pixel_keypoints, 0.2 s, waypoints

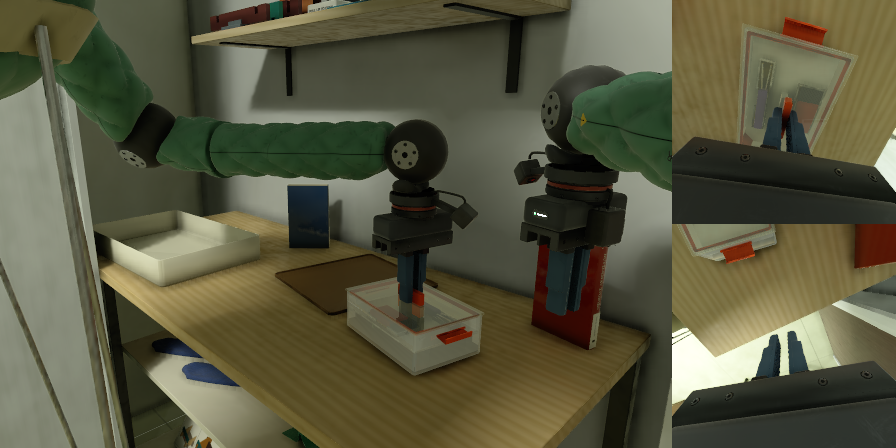R 256 86 550, 0 96 27, 87 -13 48, 12. L 112 102 727, 1 97 25, -87 13 -47, 8. Camera 1097, -1 -97 -25

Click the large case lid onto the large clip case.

R736512447676639519696630518 L575503504567620506577616501
